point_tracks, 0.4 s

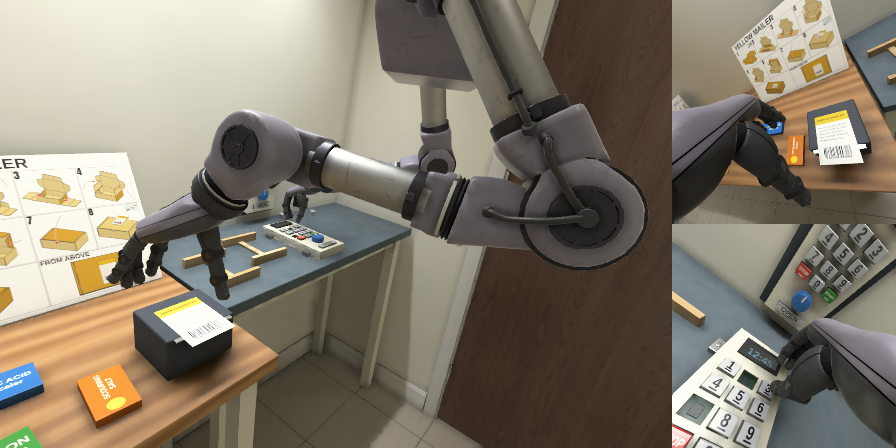R -141 -24 1201, -17 92 35, -78 -34 52, 25, tips 15 28 125, 22 68 126, 5 68 125, -11 40 66, -27 37 59. L -206 77 479, -13 94 32, 96 20 -19, 96, tips 15 12 123, 26 -105 124, 5 -106 125, -16 -106 122, -40 -102 103. Base. Camera 443, 13 -94 -32
0: (297.6, 181.6, 1.158)
1: (297.9, 218.1, 1.189)
2: (288.2, 213.7, 1.212)
3: (0.015, 0.028, 0.125)
4: (0.022, 0.068, 0.126)
5: (0.005, 0.068, 0.125)
6: (-0.011, 0.040, 0.066)
7: (-0.027, 0.037, 0.059)
10: (181.1, 194.2, 0.440)
11: (220.7, 290.2, 0.469)
12: (144.6, 270.4, 0.490)
13: (0.015, 0.012, 0.123)
14: (0.026, -0.105, 0.124)
15: (0.005, -0.106, 0.125)
16: (-0.016, -0.106, 0.122)
17: (-0.040, -0.102, 0.103)
base: (0.000, 0.000, 0.000)

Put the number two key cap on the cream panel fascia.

0: (304.6, 174.8, 1.224)
1: (305.0, 210.2, 1.248)
2: (295.9, 205.1, 1.284)
3: (0.015, 0.022, 0.125)
4: (0.022, 0.072, 0.126)
5: (0.005, 0.072, 0.125)
7: (-0.027, 0.037, 0.060)
10: (181.2, 194.1, 0.441)
11: (220.8, 290.2, 0.469)
12: (144.7, 270.4, 0.490)
